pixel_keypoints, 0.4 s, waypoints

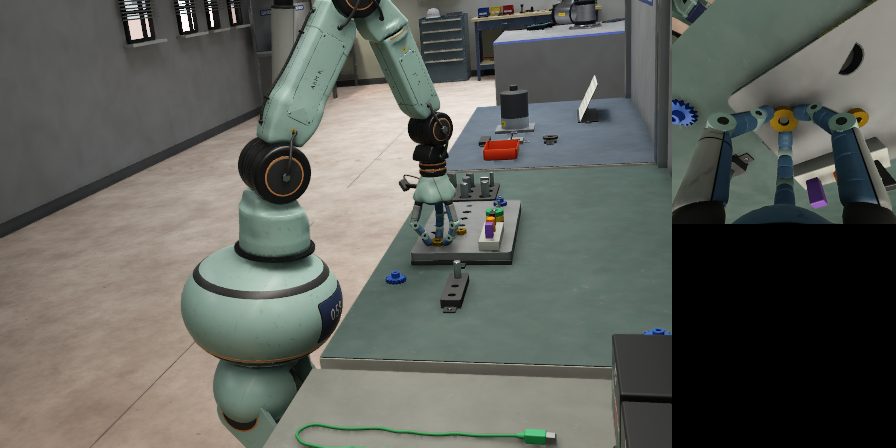R 229 32 1700, 10 95 29, 97 -16 19, 27, tips 0 -21 146, 19 10 146, -18 12 146. Base. Camera 572, -11 -95 -29

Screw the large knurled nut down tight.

R596443499594518507606520491t500525486i466485476m529477478 B500500500
